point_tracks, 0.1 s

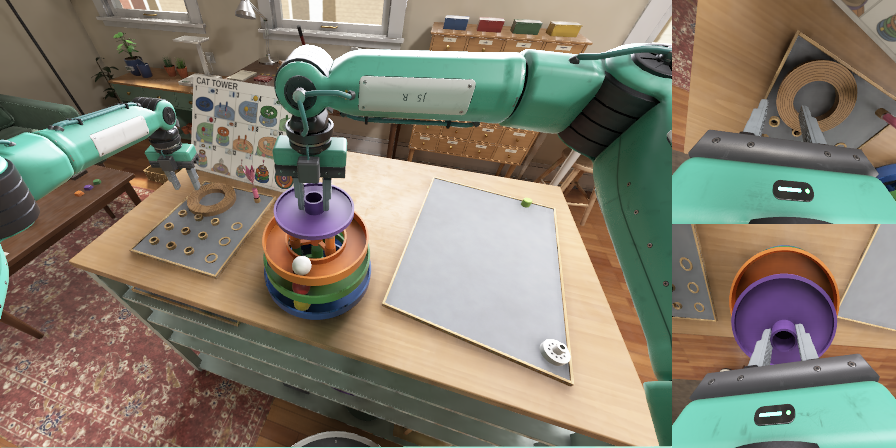R -41 -40 507, -1 70 72, 100 4 -2, 34. L -433 -113 796, -2 70 72, 100 1 1, 46. Base. Camera 560, 0 -70 -71
0: (309.6, 142.5, 0.421)
1: (298.4, 200.8, 0.508)
2: (327.7, 202.1, 0.506)
10: (168.3, 146.9, 0.710)
11: (197.2, 184.1, 0.797)
12: (174.2, 183.8, 0.796)
base: (0.000, 0.000, 0.000)

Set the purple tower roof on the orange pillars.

0: (309.3, 138.3, 0.418)
1: (300.7, 198.7, 0.503)
2: (324.9, 199.5, 0.502)
10: (168.4, 146.9, 0.710)
11: (197.2, 184.1, 0.797)
12: (174.2, 183.8, 0.796)
